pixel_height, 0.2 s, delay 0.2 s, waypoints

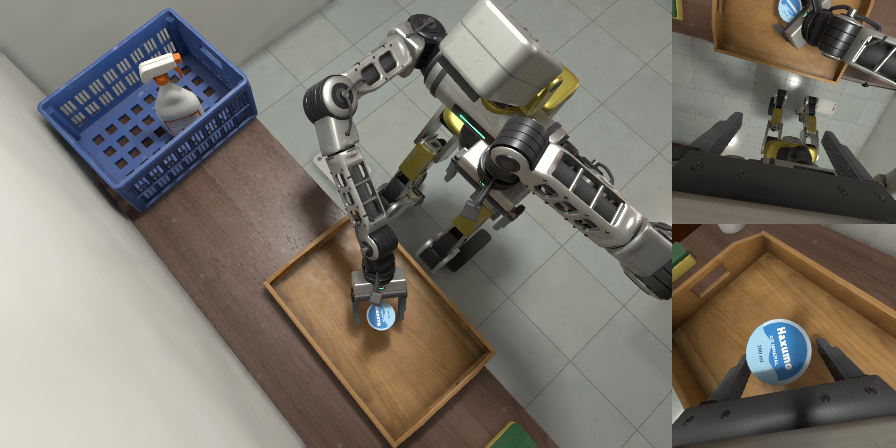R 108 1096 127, 6 79 -61, -99 0 -10, 88. L 254 802 298, 0 100 0, -66 0 75, 110. Camera 1160, 1 95 30, 100 -1 0

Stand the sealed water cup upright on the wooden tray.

R380293124499501500500 L474198359
